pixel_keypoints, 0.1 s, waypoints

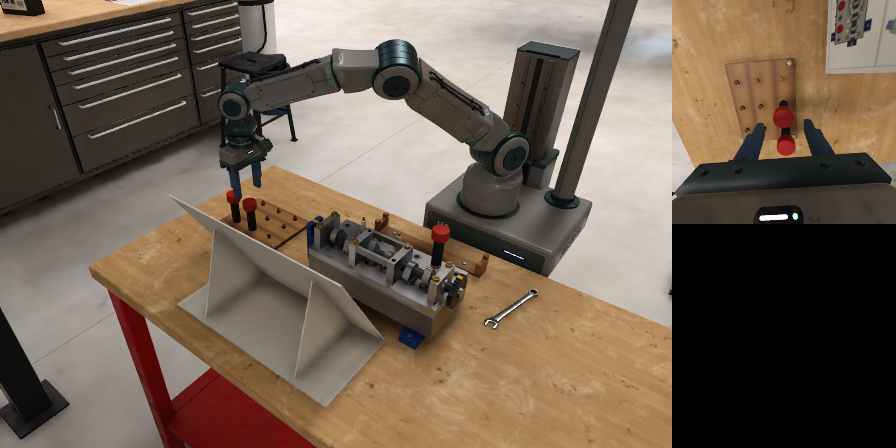R -219 -90 1234, 0 81 58, -61 46 -64, 56. Base. Camera 783, 0 -81 -58

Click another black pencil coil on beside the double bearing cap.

R408402520424455518402474519 B500500500
